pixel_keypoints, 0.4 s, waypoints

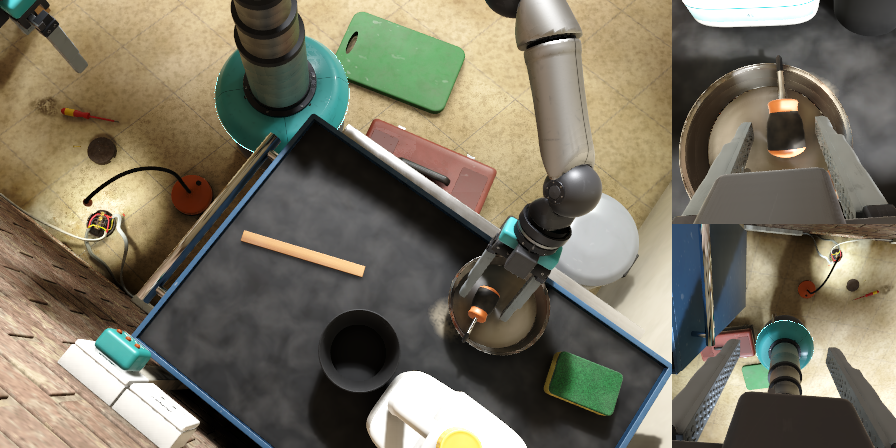R -361 -229 813, 1 24 97, -80 -58 15, 80. L 223 113 949, -31 68 66, -85 -51 13, 57. Camera 991, -1 -24 -97

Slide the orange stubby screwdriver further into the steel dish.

R168148500 L688533503637603500659622505
